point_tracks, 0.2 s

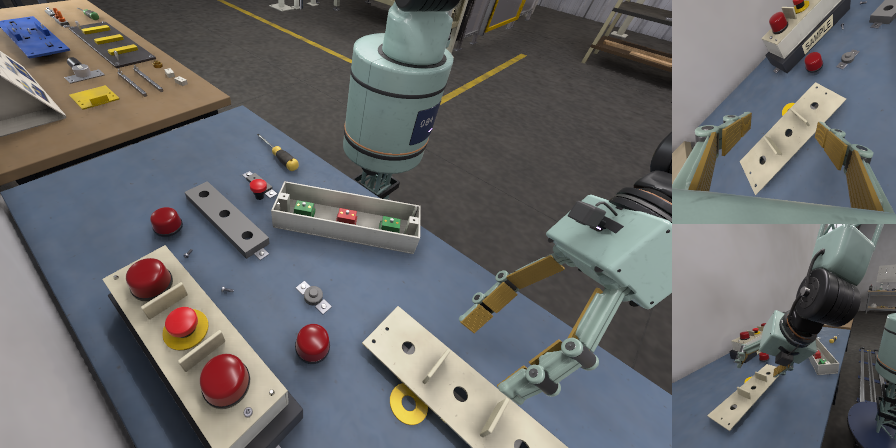R 219 174 464, -64 72 25, 0 -33 95, 124. Base. Camera 569, 8 -67 -74
0: (561.7, 290.1, 0.434)
1: (518.5, 389.2, 0.396)
2: (471.7, 317.2, 0.532)
base: (0.000, 0.000, 0.000)

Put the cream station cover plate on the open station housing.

0: (555.6, 295.4, 0.443)
1: (529.9, 402.4, 0.403)
2: (460.1, 320.4, 0.527)
